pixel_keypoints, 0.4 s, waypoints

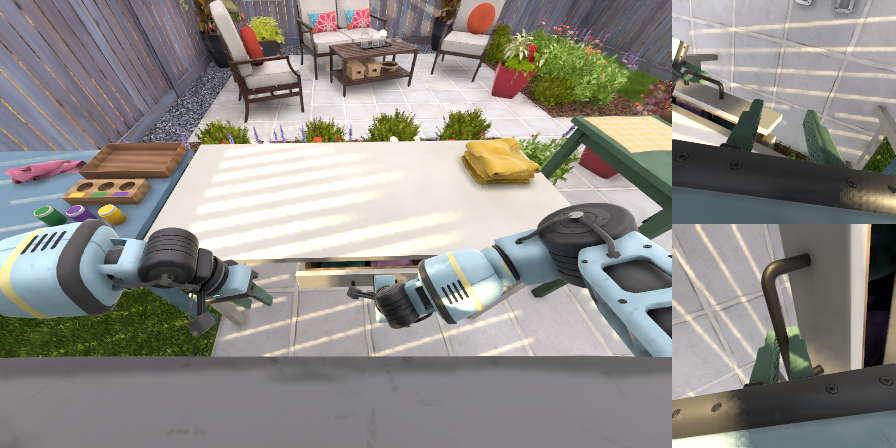R 121 206 675, -3 19 98, -3 -98 19, 12. L -174 170 503, 38 57 73, -93 24 30, 46. Base. Head 0 52. Camera 1361, 0 -62 -78

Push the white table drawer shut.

R546591540538589537537579532 L379581502408616502433610502 E501500
